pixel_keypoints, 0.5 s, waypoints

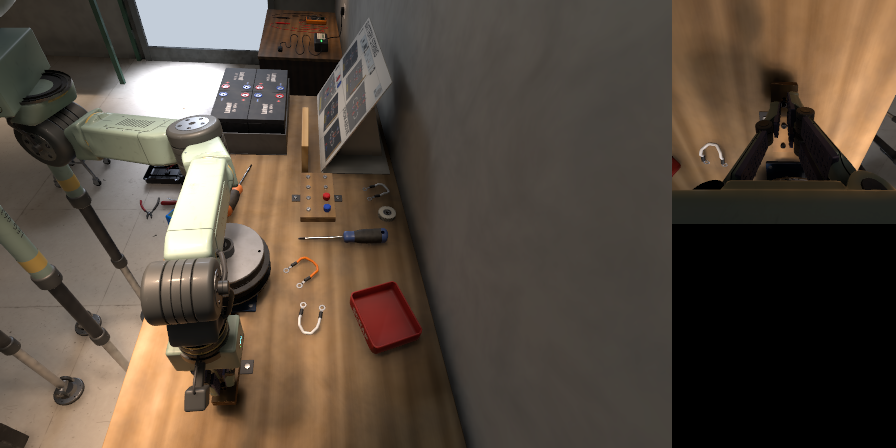R -177 238 568, -6 68 73, -99 1 -10, 8. Camera 636, 7 -68 -73

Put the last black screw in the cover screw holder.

R374680513395730510380730511
